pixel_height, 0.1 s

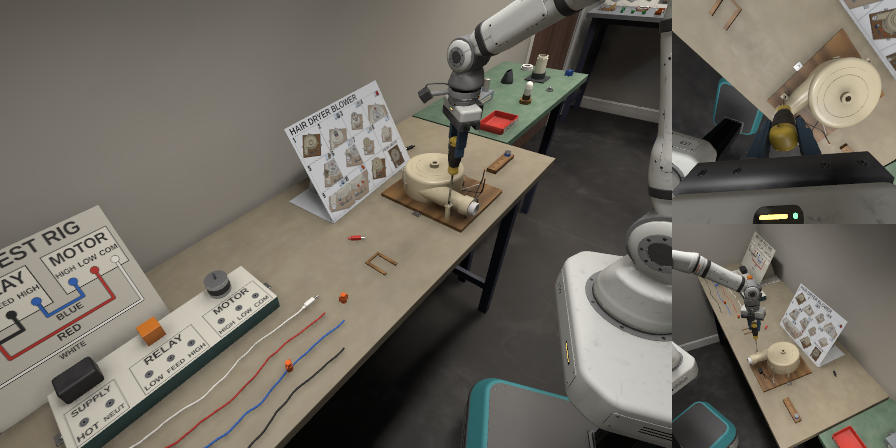R 258 468 818, 0 100 0, -12 0 99, 32. Base. Camera 701, -5 64 77, 100 8 0

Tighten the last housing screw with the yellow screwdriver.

R455148231501561501489 B500500500
